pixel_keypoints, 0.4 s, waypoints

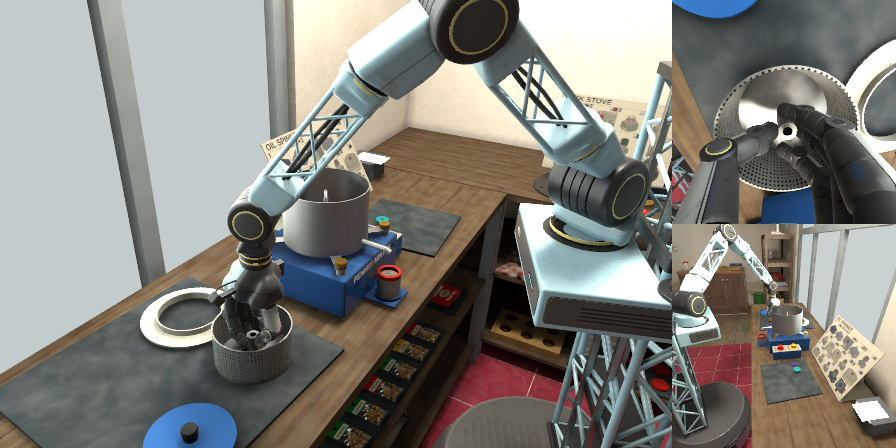R -161 220 1057, -8 86 51, -70 -41 58, 19, tips 0 -19 174, 30 0 174, 0 24 179, -30 0 174. Base. Camera 755, 1 -89 -46

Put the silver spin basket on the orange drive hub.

R418568487423647491415637483t500512495i500499500m500482495r500499500 B500500500
